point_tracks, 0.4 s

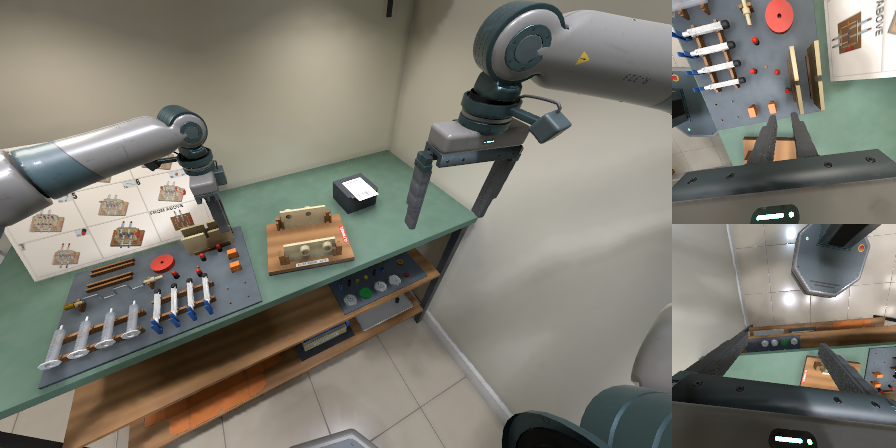R 202 -17 464, 0 73 68, -97 15 -17, 128. L -299 -2 674, 1 73 68, -38 -63 68, 26. Base. Head -13 43. Camera 578, 0 -73 -69
0: (468.7, 153.6, 0.382)
1: (480.4, 207.8, 0.477)
2: (407.7, 219.8, 0.452)
10: (206.6, 184.9, 0.592)
11: (221.8, 217.1, 0.690)
12: (223.3, 228.0, 0.659)
base: (0.000, 0.000, 0.000)
head: (-0.230, 0.751)

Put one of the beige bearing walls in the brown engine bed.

0: (468.6, 153.4, 0.382)
1: (480.3, 207.7, 0.476)
2: (407.5, 219.6, 0.452)
10: (184.9, 190.8, 0.614)
11: (201.8, 221.2, 0.712)
12: (203.2, 231.7, 0.681)
